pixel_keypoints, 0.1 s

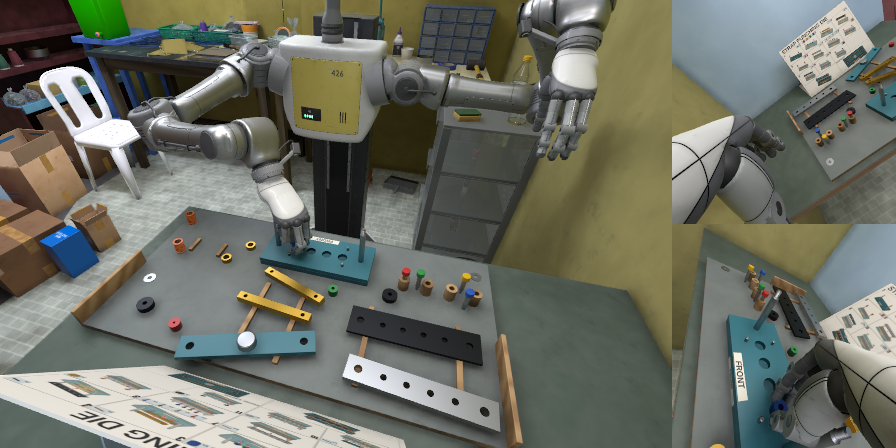R -89 40 696, -2 78 63, 57 52 -63, 9, tips 16 38 134, 26 63 136, 6 64 135, -12 46 60. L 387 -164 601, -2 78 63, 27 -60 75, 104, tips 9 10 133, 25 -112 135, 7 -113 135, -11 -113 131. Base. Camera 517, 2 -78 -63

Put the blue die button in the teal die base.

R455458500457522496461529505t503526489i496485494m500488494r500500500 L732267500695351500709390500 B500500500
